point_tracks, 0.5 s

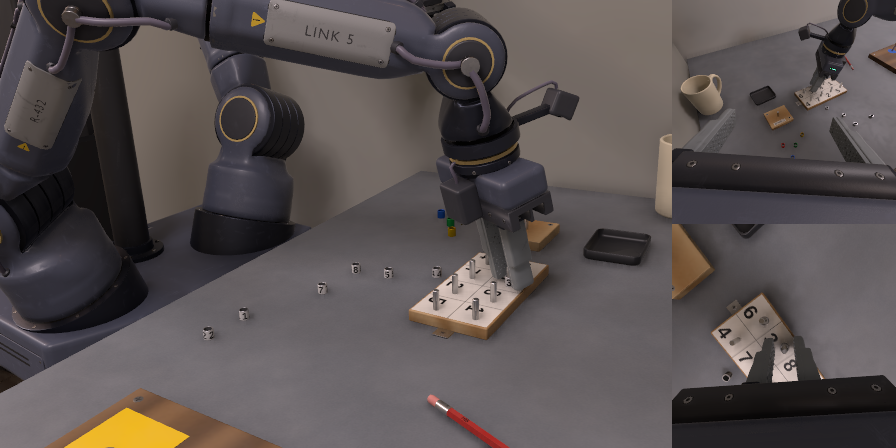R 173 45 694, 30 86 42, 40 28 -87, 22. L 125 -224 898, 43 69 -58, -90 29 -33, 110. Camera 318, -6 -94 -34
0: (484.6, 160.3, 0.643)
1: (496.8, 261.8, 0.712)
2: (523.1, 276.3, 0.675)
10: (387.7, 1.1, 0.967)
11: (388.2, 58.9, 0.876)
12: (474.7, 37.9, 0.919)

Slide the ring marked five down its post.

0: (419.6, 113.6, 0.657)
1: (436.9, 216.9, 0.727)
2: (460.6, 228.7, 0.691)
10: (387.4, 1.1, 0.968)
11: (388.0, 58.8, 0.876)
12: (474.5, 37.7, 0.919)
